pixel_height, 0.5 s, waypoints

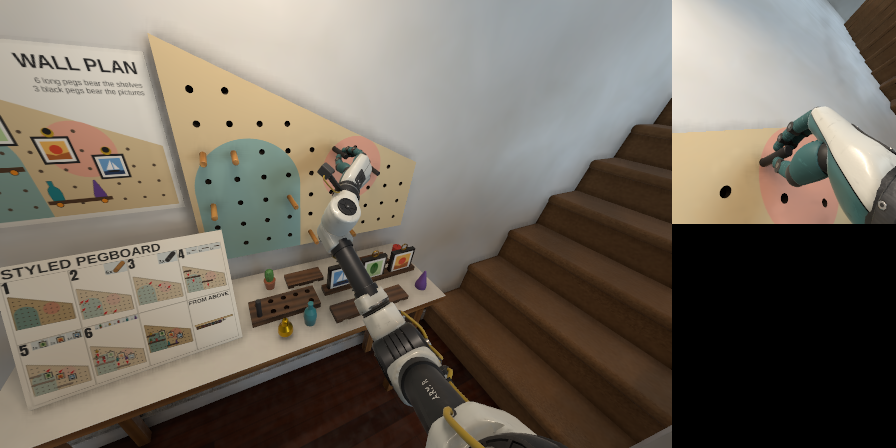R 35 198 687, -38 -4 92, 81 -50 31, 6, tips 15 35 123, 23 56 125, 6 56 125, -10 42 56, -22 42 51. Base. Head -40 26. Camera 647, 4 52 85, 100 -8 0

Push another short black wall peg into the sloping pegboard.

R341153449500500500494t502516495i498490496m500493497r500500500l501499501 B500500500
